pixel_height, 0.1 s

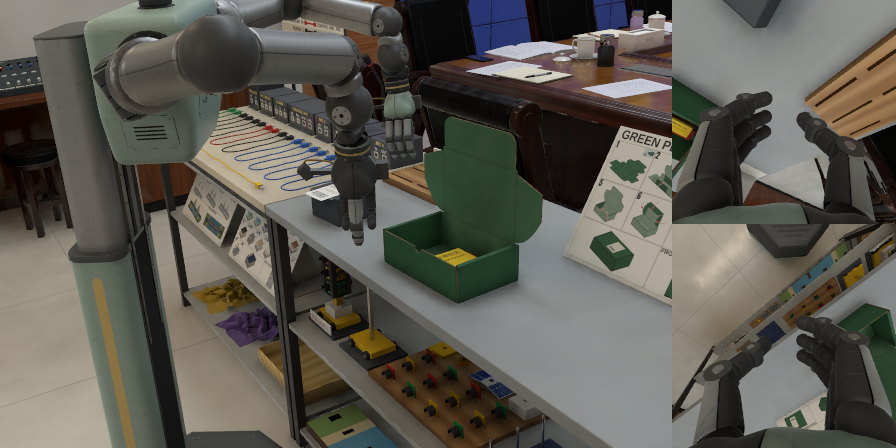R 4 526 1242, 1 98 18, 5 -18 98, 28, tips 0 -24 145, 23 23 146, 0 22 147, -23 22 146. L 137 574 1839, 10 99 -10, 34 6 94, 28, tips 0 24 145, 23 -22 146, 0 -22 146, -23 -22 147. Base. Camera 738, -3 38 92, 100 7 0

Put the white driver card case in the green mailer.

R357227212500500500499t500500500i500500499m500500500r500499499 L411144161511515495501t500500500i500500500m500500500r500500500 B500500500
